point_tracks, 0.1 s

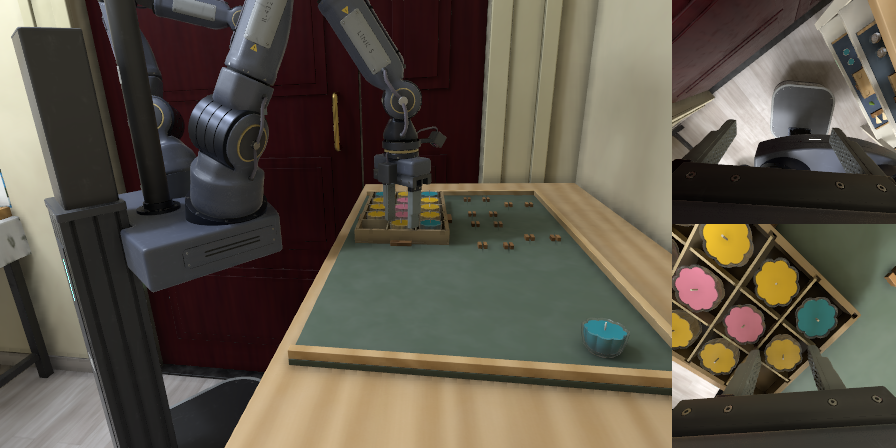R 128 -12 845, 5 95 32, 56 24 -79, 55. L -233 -315 1190, 5 95 32, 63 22 -74, 110. Base. Camera 1166, -5 -95 -32
0: (400.3, 155.9, 0.807)
1: (387.8, 212.5, 0.875)
2: (413.9, 221.2, 0.816)
10: (245.7, 62.9, 1.152)
11: (262.7, 109.6, 1.142)
12: (239.8, 108.7, 1.239)
base: (0.000, 0.000, 0.000)

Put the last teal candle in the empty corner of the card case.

0: (402.1, 144.7, 0.794)
1: (389.4, 203.1, 0.862)
2: (415.9, 211.2, 0.803)
10: (245.6, 62.9, 1.152)
11: (262.7, 109.6, 1.142)
12: (239.8, 108.7, 1.238)
